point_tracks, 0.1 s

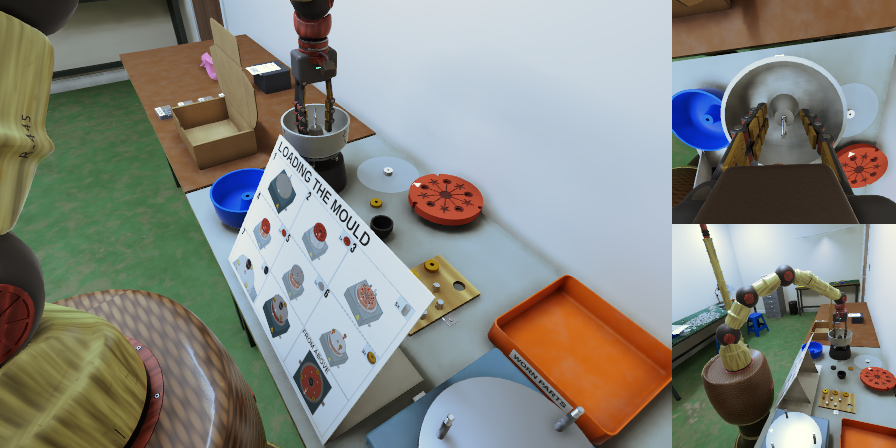R -50 -240 908, -1 73 68, 90 -30 33, 54. Base. Camera 613, 1 -73 -69
0: (313.4, 76.4, 0.826)
1: (300.9, 128.4, 0.896)
2: (328.4, 122.2, 0.920)
base: (0.000, 0.000, 0.000)

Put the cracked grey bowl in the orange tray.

0: (313.6, 76.4, 0.826)
1: (308.6, 126.7, 0.902)
2: (321.2, 123.8, 0.913)
